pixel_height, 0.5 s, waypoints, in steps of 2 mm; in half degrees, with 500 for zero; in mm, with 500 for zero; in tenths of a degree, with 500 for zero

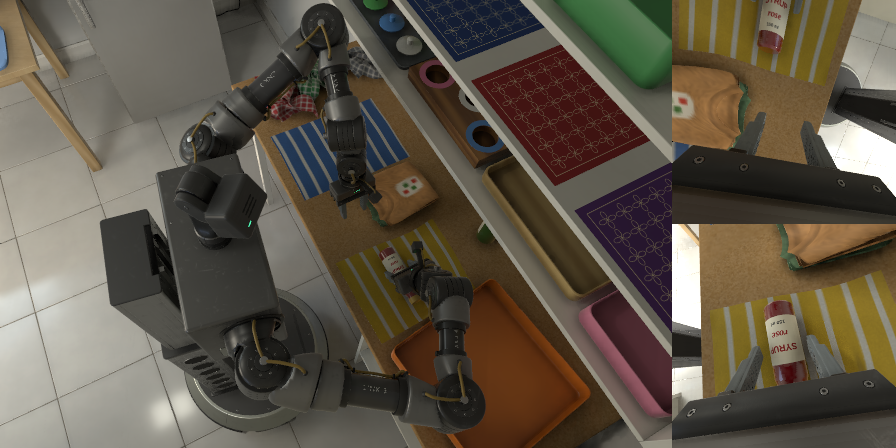R 208 1283 487, -27 82 50, 88 0 47, 62. L 77 1197 627, 8 98 -16, -89 0 -46, 49. Base. Camera 2175, 2 90 44, 100 -2 0

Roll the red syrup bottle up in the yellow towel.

R401275458488500493494 L351233475508499504496 B500500500
